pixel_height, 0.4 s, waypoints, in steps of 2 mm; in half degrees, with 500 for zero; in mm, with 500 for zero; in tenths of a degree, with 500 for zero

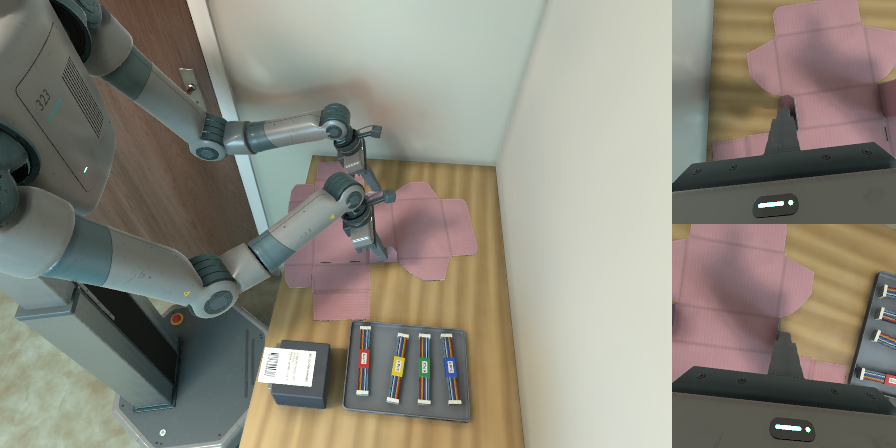R 69 959 652, 34 94 0, 1 0 -100, 0. L 65 954 880, 40 92 -2, 1 -3 -100, 0. Base. Camera 1794, -4 78 62, 100 5 0

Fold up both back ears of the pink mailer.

R381253417500500498500 L375200404493500499500
